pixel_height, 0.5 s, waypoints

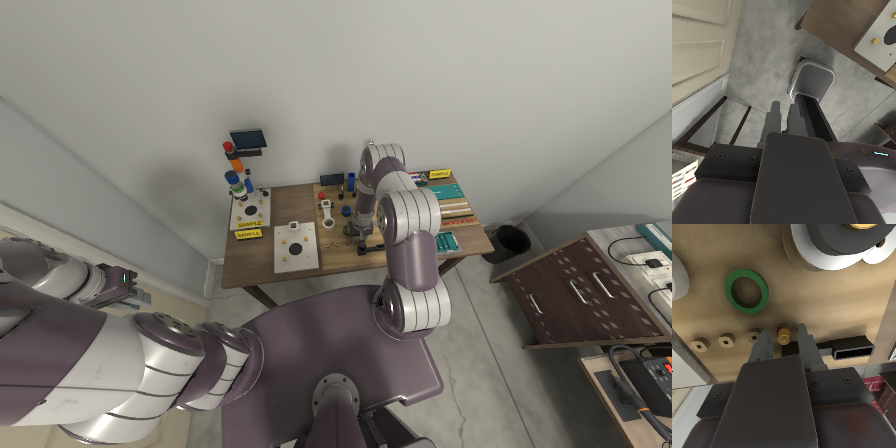R 96 858 441, 0 100 -1, 99 0 14, 38. L -436 514 109, 0 100 0, 91 0 41, 13. Base. Camera 892, 0 86 52, 100 0 0

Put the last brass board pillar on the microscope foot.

R357239030499501500462 L138301378500500500500
